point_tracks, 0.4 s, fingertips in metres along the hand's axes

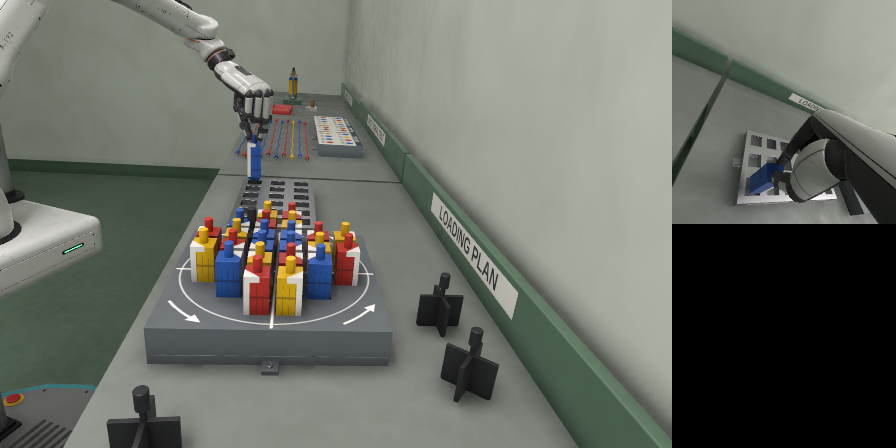R -221 -248 1291, -1 93 36, 94 13 -32, 0, tips 21 48 176, 23 78 178, 9 62 94, -14 58 84, -31 58 76. Camera 443, 7 -92 -37
0: (251.7, 87.3, 1.247)
1: (251.0, 132.4, 1.294)
2: (257.5, 132.9, 1.287)
3 thumb: (0.021, 0.048, 0.176)
4 index: (0.023, 0.078, 0.178)
5 middle: (0.009, 0.062, 0.094)
6 ring: (-0.014, 0.058, 0.084)
7 little: (-0.031, 0.058, 0.076)

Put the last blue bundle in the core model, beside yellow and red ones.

0: (256.2, 59.1, 1.174)
1: (255.2, 108.0, 1.221)
2: (262.1, 108.4, 1.214)
3 thumb: (0.024, 0.064, 0.172)
4 index: (0.026, 0.062, 0.172)
5 middle: (0.009, 0.063, 0.090)
6 ring: (-0.014, 0.060, 0.080)
7 little: (-0.031, 0.059, 0.073)
